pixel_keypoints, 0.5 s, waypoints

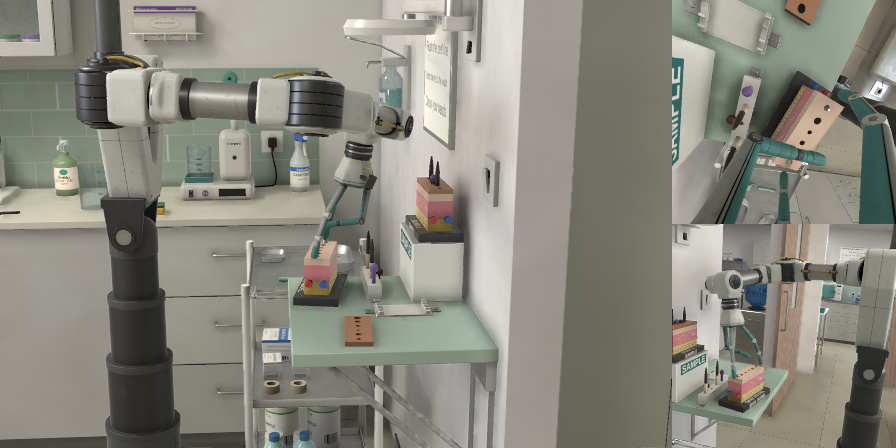R 14 53 1956, -16 96 24, -98 -18 8, 152, tips 0 53 154, 84 48 199, -84 48 199. Base. Camera 611, 0 -97 -23

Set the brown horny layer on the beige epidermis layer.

R527495419576573419495587420t500500500i500500500m500500500 B500500500
